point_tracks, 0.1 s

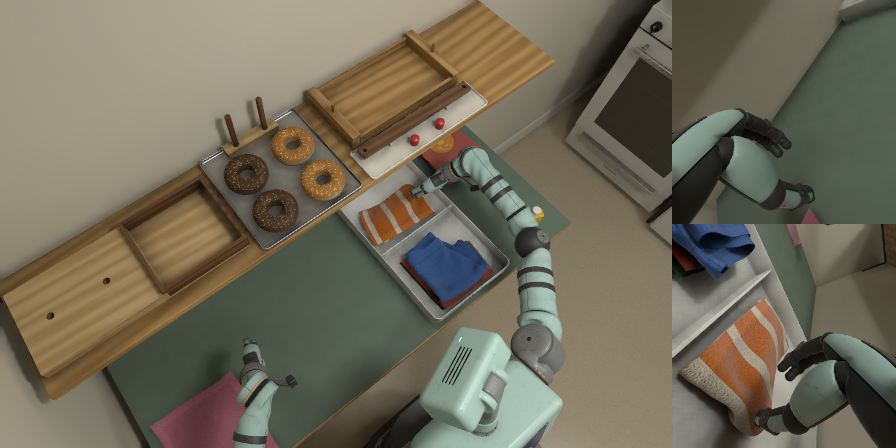R 271 -102 1603, -25 17 95, -87 40 -30, 45, tips 12 11 105, 18 70 105, 3 69 105. L -201 342 1291, -4 38 93, 38 86 -33, 44, tips 13 -11 105, 18 -68 105, 3 -68 105. Base. Camera 1473, -1 -45 -89
0: (437.9, 180.8, 1.489)
1: (429.6, 186.5, 1.613)
2: (412.6, 194.5, 1.593)
3: (0.012, 0.011, 0.105)
4: (0.018, 0.070, 0.105)
5: (0.003, 0.069, 0.105)
10: (250.2, 351.2, 1.180)
11: (260.0, 370.1, 1.281)
12: (251.6, 346.1, 1.302)
13: (0.013, -0.011, 0.105)
14: (0.018, -0.068, 0.105)
15: (0.003, -0.068, 0.105)
base: (0.000, 0.000, 0.000)

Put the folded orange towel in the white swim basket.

0: (437.4, 178.2, 1.459)
1: (431.8, 184.3, 1.583)
2: (413.0, 192.2, 1.567)
3: (0.013, 0.009, 0.105)
5: (0.003, 0.070, 0.105)
10: (250.1, 351.3, 1.181)
11: (260.0, 370.2, 1.281)
12: (251.6, 346.1, 1.303)
14: (0.018, -0.067, 0.105)
